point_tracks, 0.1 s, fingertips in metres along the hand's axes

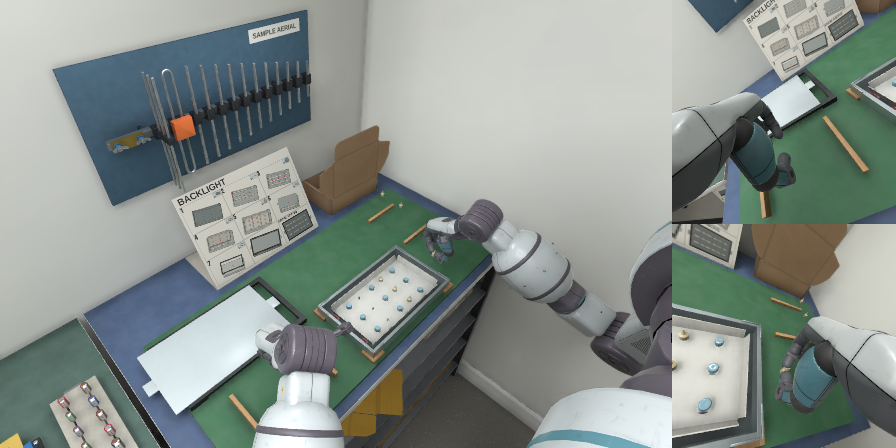R 299 92 1238, -2 76 65, -32 -62 71, 0, tips 24 43 133, 27 70 136, 9 55 79. L -119 315 907, -1 75 66, 71 47 -53, 16, tips 24 -33 133, 26 -84 135, 8 -55 93. Base. Camera 1783, 1 -76 -65
0: (441.1, 223.4, 1.160)
1: (435.4, 255.7, 1.231)
2: (432.2, 251.2, 1.245)
3 thumb: (0.024, 0.043, 0.133)
4 index: (0.027, 0.070, 0.136)
5 middle: (0.009, 0.055, 0.079)
10: (276.8, 334.4, 0.827)
11: (286.6, 370.8, 0.897)
12: (276.2, 360.1, 0.916)
13 thumb: (0.024, -0.033, 0.133)
14 index: (0.026, -0.084, 0.135)
15 middle: (0.008, -0.055, 0.093)
base: (0.000, 0.000, 0.000)

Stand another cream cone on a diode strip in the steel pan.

0: (429.0, 231.7, 1.133)
1: (423.8, 264.3, 1.204)
2: (420.8, 259.6, 1.218)
3 thumb: (0.025, 0.049, 0.129)
4 index: (0.028, 0.062, 0.132)
10: (276.7, 334.6, 0.828)
11: (286.6, 370.9, 0.897)
12: (276.2, 360.3, 0.916)
14 index: (0.025, -0.083, 0.135)
15 middle: (0.008, -0.054, 0.093)
